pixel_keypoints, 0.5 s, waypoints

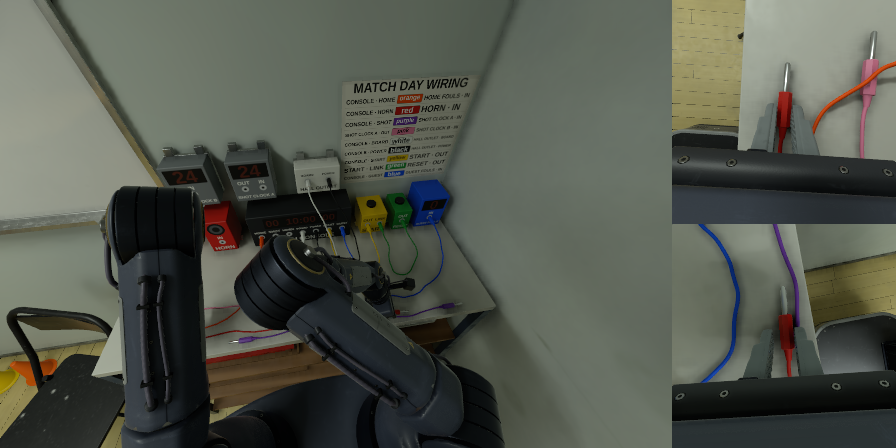R 167 261 730, 43 61 67, 5 72 -69, 21. L -440 326 672, -42 67 61, -15 -71 68, 14. Base. Camera 726, 0 -69 -72

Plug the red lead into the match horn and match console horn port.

R542601501552621491554631511 L343645500344666493342677507 B500500500
